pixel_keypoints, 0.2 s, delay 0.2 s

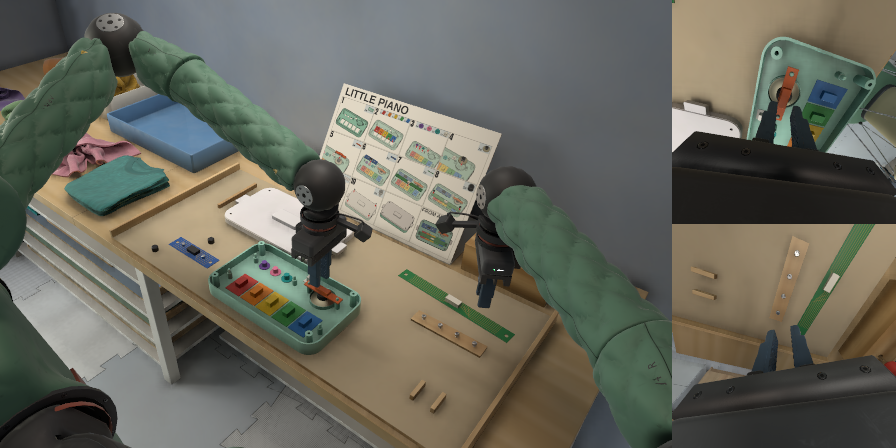R 257 124 972, -1 80 59, 12 -59 80, 20. L -32 101 1080, -2 80 60, -57 48 -66, 20. Camera 802, 1 -81 -59

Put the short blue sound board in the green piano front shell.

R658524500 L468487506466571504473553508
